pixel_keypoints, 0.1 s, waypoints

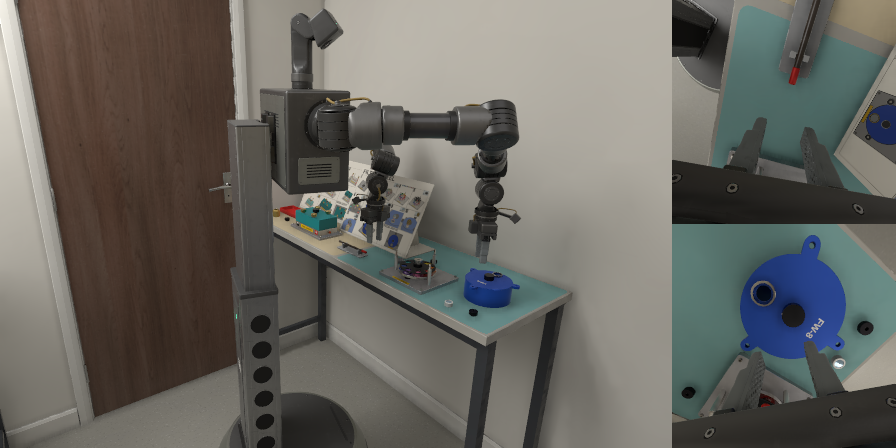R 451 100 1376, -2 95 30, -8 30 -95, 44. L 142 53 1640, -1 95 30, 74 -19 64, 39. Base. Camera 639, 1 -95 -30

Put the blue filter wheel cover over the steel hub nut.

R657496488649544492656557485 L538473500 B500500499
